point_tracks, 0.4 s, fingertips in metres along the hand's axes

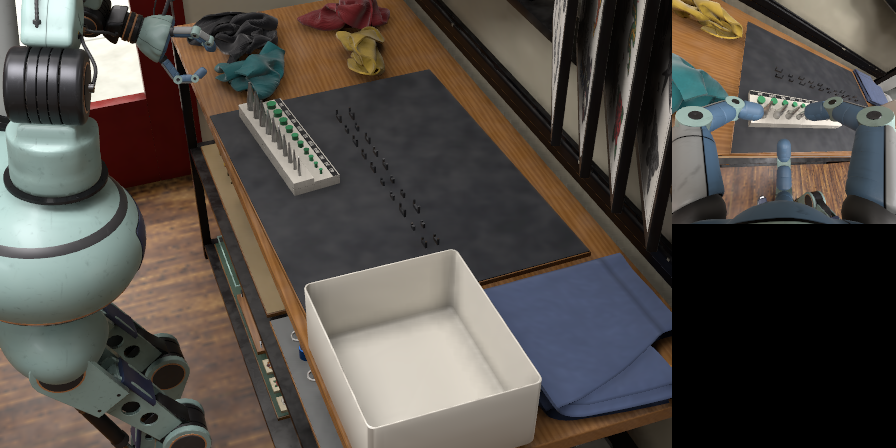R -253 -339 2018, 92 30 25, 1 61 -79, 50, tips 0 -33 134, 28 17 134, -29 17 134. Base. Camera 1151, -3 -78 -62
0: (152.8, 34.7, 1.988)
1: (211.5, 47.3, 2.046)
2: (208.5, 64.0, 1.990)
3 thumb: (0.000, -0.033, 0.134)
4 index: (0.028, 0.017, 0.134)
5 middle: (-0.029, 0.017, 0.134)
base: (0.000, 0.000, 0.000)

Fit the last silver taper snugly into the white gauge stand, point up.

done
